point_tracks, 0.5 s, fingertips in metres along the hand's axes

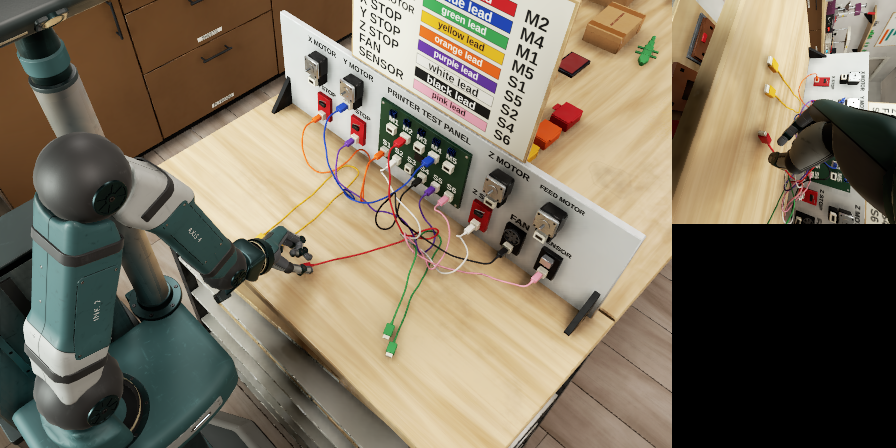R -58 74 1178, 69 42 59, -5 -78 62, 6, tips 15 32 124, 15 62 125, 6 43 74. Base. Camera 1009, -1 -62 -78
0: (258.7, 235.9, 1.107)
1: (305.7, 266.5, 1.170)
2: (305.5, 255.6, 1.186)
3 thumb: (0.015, 0.032, 0.124)
4 index: (0.015, 0.062, 0.125)
5 middle: (0.006, 0.043, 0.074)
base: (0.000, 0.000, 0.000)

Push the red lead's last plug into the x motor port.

0: (258.9, 235.8, 1.107)
1: (305.9, 265.3, 1.172)
2: (305.7, 256.7, 1.184)
3 thumb: (0.016, 0.037, 0.124)
4 index: (0.016, 0.056, 0.125)
